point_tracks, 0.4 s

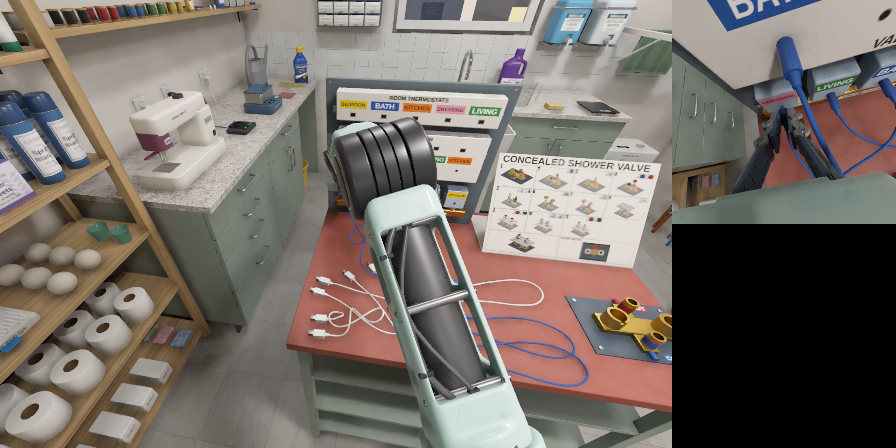R 41 -93 913, 10 19 98, 99 10 -12, 13. Base. Camera 637, 0 -77 -64
0: (345.4, 181.7, 0.796)
1: (342.9, 193.6, 0.915)
2: (352.9, 194.5, 0.911)
base: (0.000, 0.000, 0.000)

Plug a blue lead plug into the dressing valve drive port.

0: (346.3, 179.9, 0.808)
1: (345.5, 191.8, 0.927)
2: (351.7, 192.4, 0.925)
